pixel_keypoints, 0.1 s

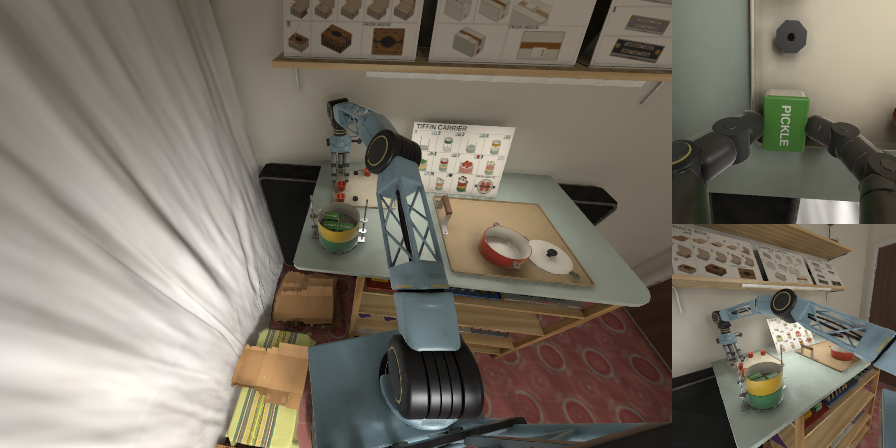R 31 -290 1140, 7 67 74, -8 74 -67, 33, tips 0 -29 176, 30 119 161, 0 28 178, -30 118 161. Base. Camera 697, 0 -67 -74

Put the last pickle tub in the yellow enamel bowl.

R504380497505410493505416502t500508498i500502499m500488497r500500500 B500500500
